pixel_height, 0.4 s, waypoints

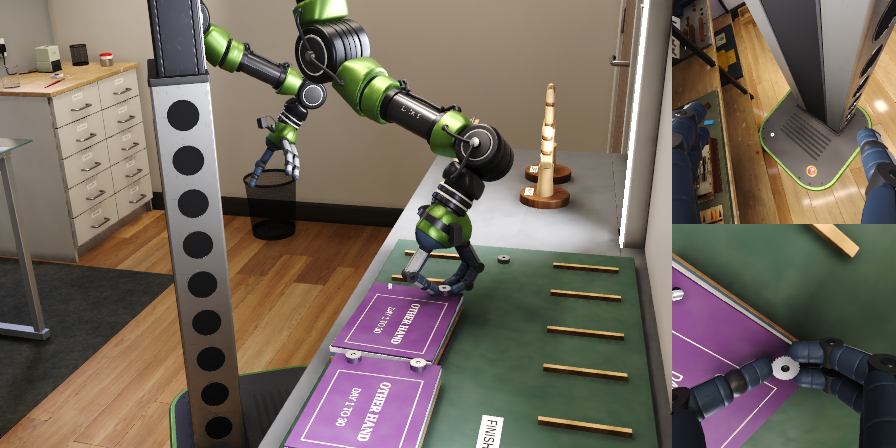R 150 563 1099, 1 100 -1, 93 -1 36, 13, tips 0 -17 128, 12 12 130, -12 14 130. L -179 577 1779, -21 70 -68, -73 35 59, 126, tips 0 75 145, 12 -74 147, -12 -74 147. Base. Camera 612, -1 37 93, 100 4 0

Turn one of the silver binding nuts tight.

R442293049502614500487t500503498i500497498m500496498 L271176035500500500500 B500500500
